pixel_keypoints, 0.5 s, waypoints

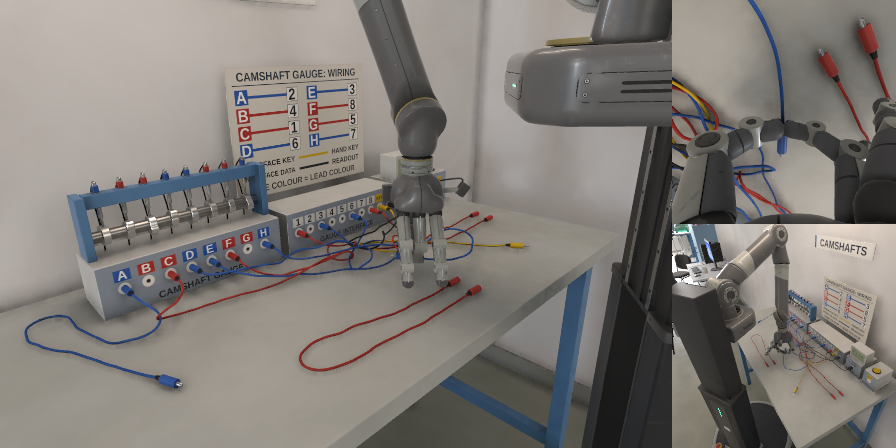R 159 67 908, 4 94 33, 0 33 -95, 0, tips 0 -12 158, 30 110 168, 0 9 161, -30 110 168. Base. Camera 1255, -4 -94 -33

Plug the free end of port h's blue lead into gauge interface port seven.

R578461499576543499578549499t500508496i500487508m500487492r500487508 B500500500
